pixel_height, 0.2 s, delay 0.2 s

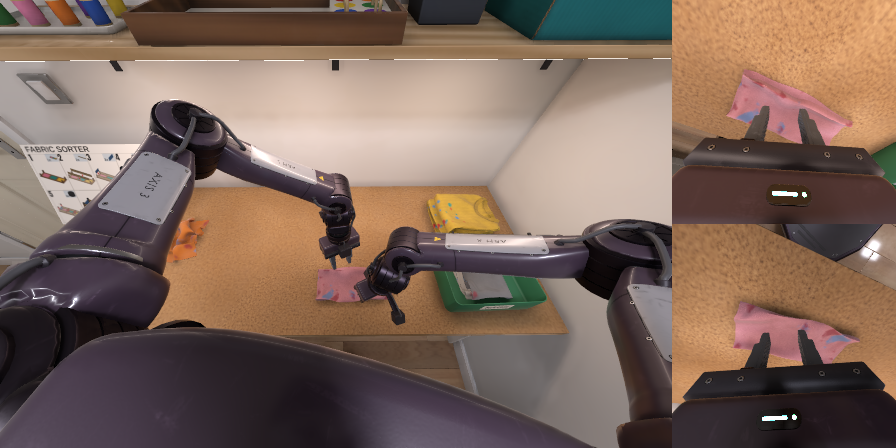R 100 654 228, -7 98 17, -91 1 -42, 39. L 16 653 322, 7 98 -17, 91 1 41, 41. Base. Camera 728, 0 81 59, 100 0 0

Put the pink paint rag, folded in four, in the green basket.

R360293062503530501503 L349265062497529499500 B500500500
